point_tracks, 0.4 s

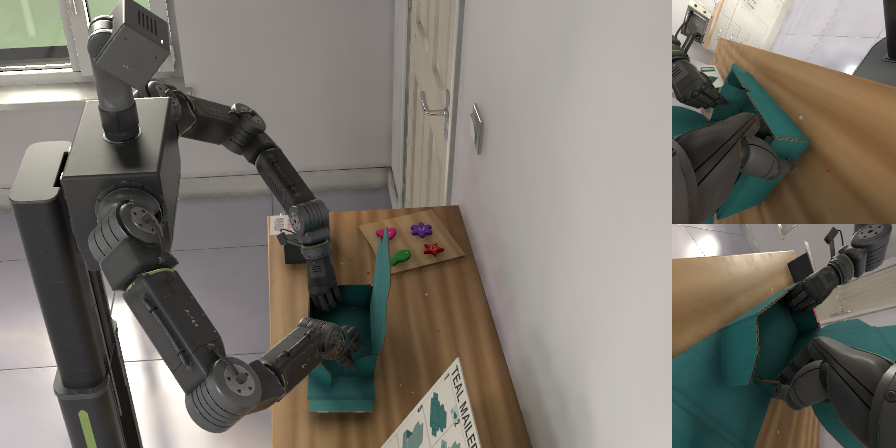R 31 282 1861, 43 72 54, 1 -61 79, 0, tips 12 31 103, 15 40 104, 6 37 53, -8 35 48, -18 34 43. L -24 172 2053, 28 63 72, 3 -76 65, 6, tips 13 -34 105, 18 -52 105, 4 -53 104, -10 -50 101, -23 -50 92. Base. Camera 1397, -2 -80 -60
0: (324.5, 322.8, 1.796)
1: (350.5, 365.3, 1.853)
2: (350.4, 358.2, 1.869)
3: (0.012, 0.031, 0.103)
4: (0.015, 0.040, 0.104)
5: (0.006, 0.037, 0.053)
6: (-0.008, 0.035, 0.048)
7: (-0.018, 0.034, 0.043)
10: (308.2, 267.5, 1.966)
11: (324.6, 294.8, 2.061)
12: (324.2, 304.2, 2.044)
13: (0.013, -0.034, 0.105)
14: (0.018, -0.052, 0.105)
15: (0.004, -0.053, 0.104)
16: (-0.010, -0.050, 0.101)
17: (-0.023, -0.050, 0.092)
base: (0.000, 0.000, 0.000)

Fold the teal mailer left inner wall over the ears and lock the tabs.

0: (319.0, 328.6, 1.811)
1: (347.5, 369.8, 1.867)
2: (347.5, 362.6, 1.883)
3: (0.019, 0.066, 0.082)
4: (0.022, 0.008, 0.080)
5: (0.006, 0.038, 0.053)
6: (-0.009, 0.035, 0.047)
7: (-0.018, 0.034, 0.044)
10: (308.0, 267.4, 1.966)
11: (324.3, 295.8, 2.059)
12: (324.0, 303.0, 2.046)
13: (0.014, -0.045, 0.101)
14: (0.017, -0.045, 0.103)
16: (-0.010, -0.048, 0.101)
17: (-0.023, -0.049, 0.092)
